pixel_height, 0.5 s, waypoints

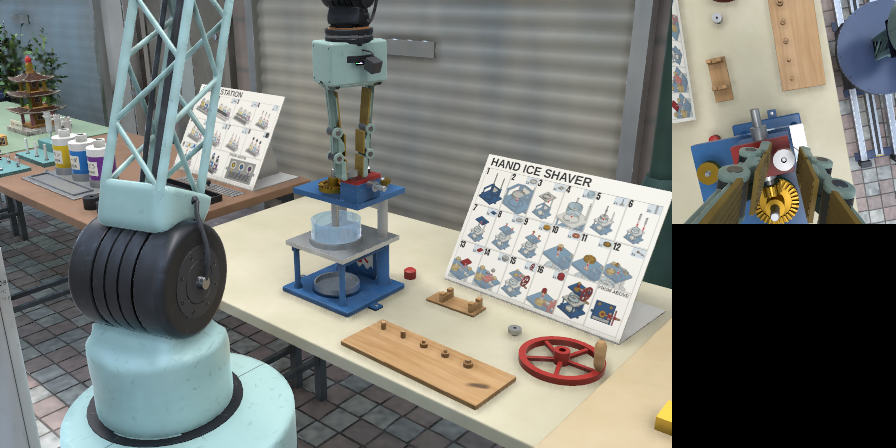R 20 376 1356, 0 100 0, -89 0 -46, 32. Base. Camera 686, -1 35 94, 100 3 0

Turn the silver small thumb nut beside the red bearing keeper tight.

R350164310500405500500 B500500500
